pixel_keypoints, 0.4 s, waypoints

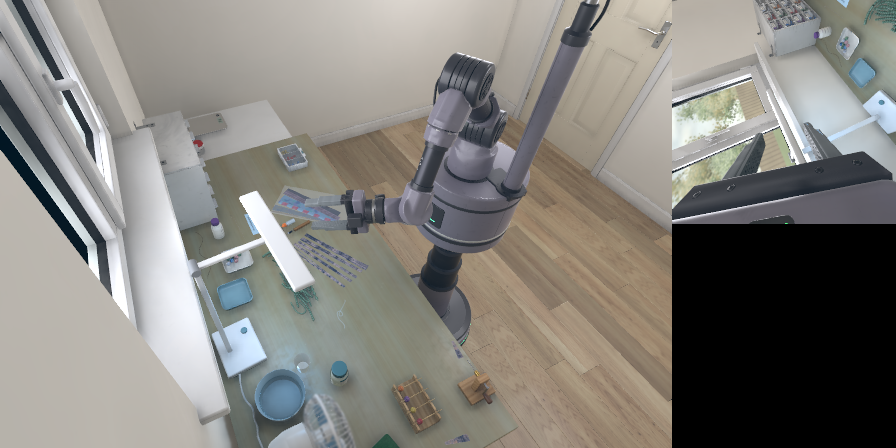R -60 -25 1075, -97 5 24, 19 76 62, 66. Camera 1261, 0 -67 -74

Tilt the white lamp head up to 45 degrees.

R513515508467499478468529483
